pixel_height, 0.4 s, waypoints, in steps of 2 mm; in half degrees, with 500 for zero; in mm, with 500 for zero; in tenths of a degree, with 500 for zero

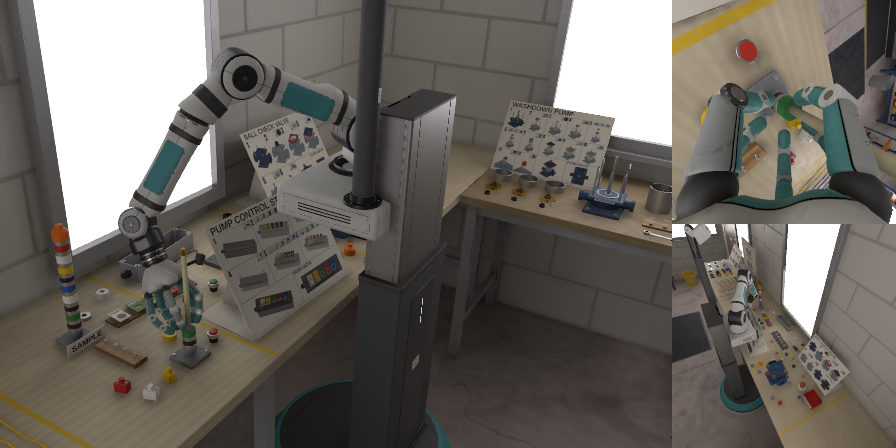R -319 874 1260, 42 84 -33, -39 -16 -91, 46, tips 0 -30 146, 30 -10 147, 19 26 147, -18 25 147, -30 -10 146. Base. Camera 1744, 2 43 90, 100 -4 0

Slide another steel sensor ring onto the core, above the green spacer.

R164300449519499524499t500500500i499500500m499499500r500499500l500500500 B500500500
